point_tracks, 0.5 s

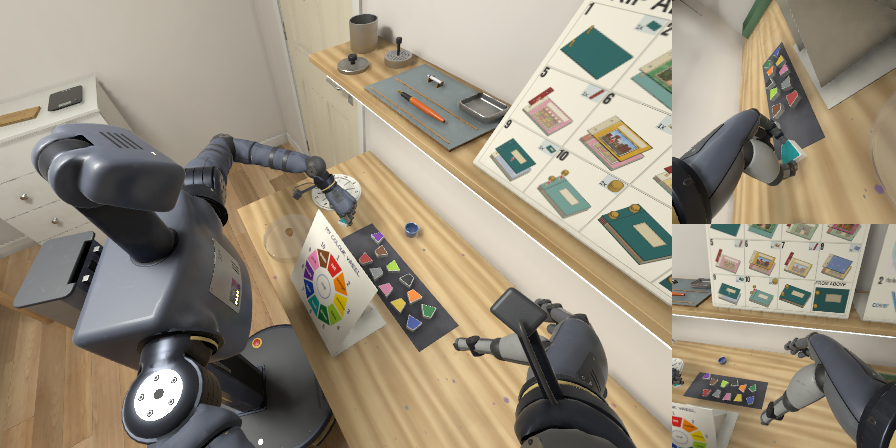R 208 126 373, -11 10 99, 94 -33 14, 96, tips 15 -12 123, 21 106 124, 4 106 125, -13 107 122, -28 104 102. L 34 -15 1087, 25 50 83, -61 -58 53, 18, tips 15 -23 124, 15 -68 125, 7 -44 67, -9 -40 59, -21 -40 54. Camera 915, -10 -62 -78
0: (600.8, 359.6, 0.255)
1: (463.6, 343.8, 0.365)
2: (544.7, 308.5, 0.381)
3: (0.015, -0.012, 0.123)
4: (0.021, 0.106, 0.124)
5: (0.004, 0.106, 0.125)
6: (-0.013, 0.107, 0.122)
7: (-0.028, 0.104, 0.102)
10: (336.3, 199.8, 0.987)
11: (341.2, 215.8, 1.097)
12: (347.8, 221.8, 1.077)
13: (0.015, -0.023, 0.124)
14: (0.015, -0.068, 0.125)
15: (0.007, -0.044, 0.067)
16: (-0.009, -0.040, 0.059)
17: (-0.021, -0.040, 0.054)

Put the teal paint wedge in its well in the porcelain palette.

0: (601.0, 360.0, 0.254)
1: (463.8, 344.1, 0.365)
2: (545.0, 308.8, 0.381)
10: (329.4, 186.4, 1.027)
11: (332.7, 204.0, 1.135)
12: (338.3, 205.4, 1.128)
13: (0.016, -0.037, 0.121)
14: (0.017, -0.056, 0.122)
15: (0.007, -0.044, 0.064)
16: (-0.010, -0.042, 0.057)
17: (-0.021, -0.041, 0.052)
